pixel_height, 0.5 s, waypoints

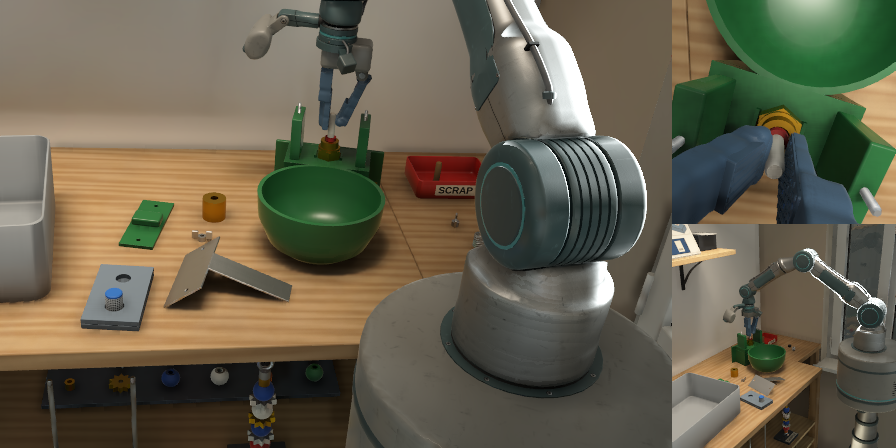R 42 572 1341, -1 100 0, -100 -1 6, 10. Base. Camera 741, 5 50 86, 100 -9 0

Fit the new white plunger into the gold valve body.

R328123163500500500490 B500500500
